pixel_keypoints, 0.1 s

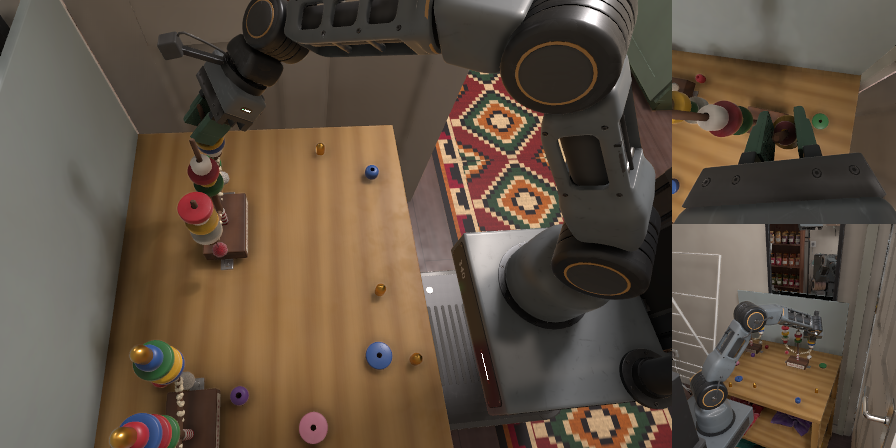R -202 -146 630, -68 57 46, -43 -82 38, 26. Base. Camera 716, 6 -44 -90

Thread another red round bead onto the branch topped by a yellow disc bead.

R412267500372375497361334503
